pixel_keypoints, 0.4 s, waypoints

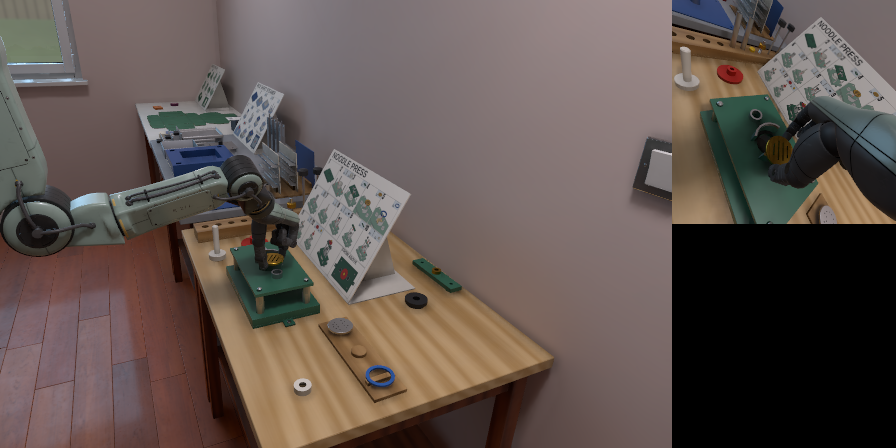R -148 77 1110, -5 91 40, 51 -32 80, 30, tips 19 23 149, 19 92 150, 8 54 76, -13 52 67. Base. Camera 1397, 3 -91 -40

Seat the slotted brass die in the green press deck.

R436477500428554498445540501t500498500i500502500m500500501r500499501 B500500500
